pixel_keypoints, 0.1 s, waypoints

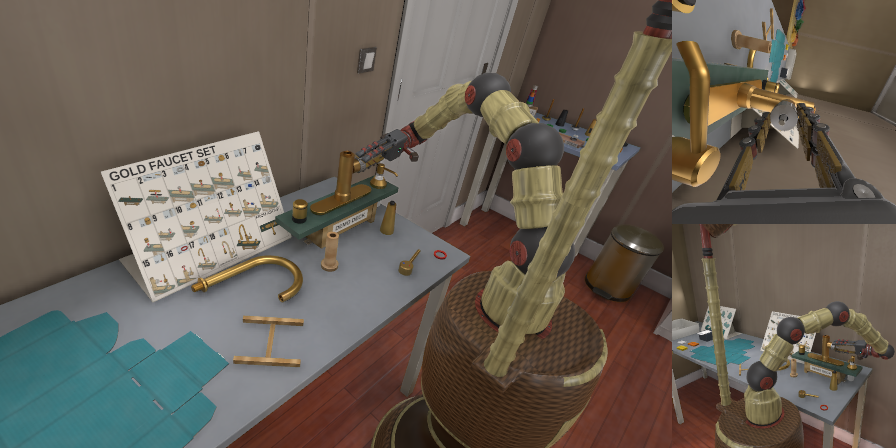R 85 -196 1333, -72 45 -52, 18 -61 -77, 42. Base. Camera 818, 9 -81 -57

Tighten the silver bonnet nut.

R550385498528418489524395510 B500500500
